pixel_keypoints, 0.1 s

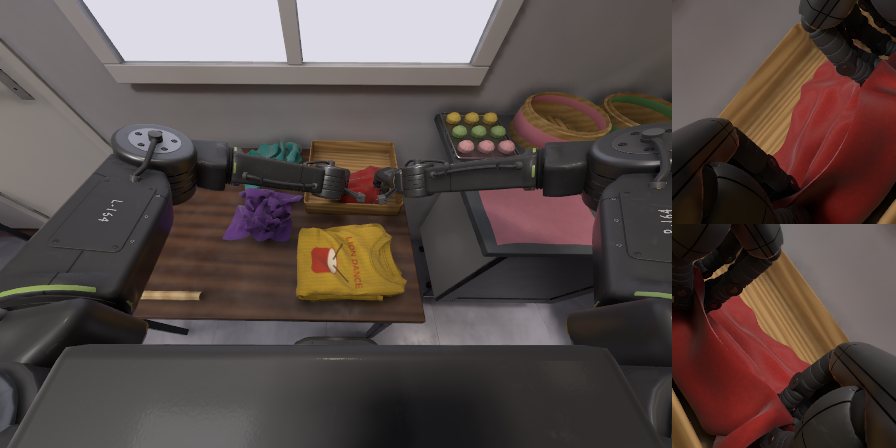R 134 -99 687, 0 42 91, -36 -85 39, 0, tips 14 34 103, 19 45 105, 3 46 104, -10 41 102, -23 42 92. L 19 -101 690, 0 42 91, -25 88 -40, 0, tips 14 -32 104, 18 -44 106, 4 -43 105, -11 -39 102, -23 -39 91. Base. Head 0 58. Camera 1338, 0 -53 -85

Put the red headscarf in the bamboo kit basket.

R551412502544454501541447501t500513495i498490496m500497498r500500500l500500500 L506412502504454501506446501t501483493i498512495m500504497r500499500 E500500
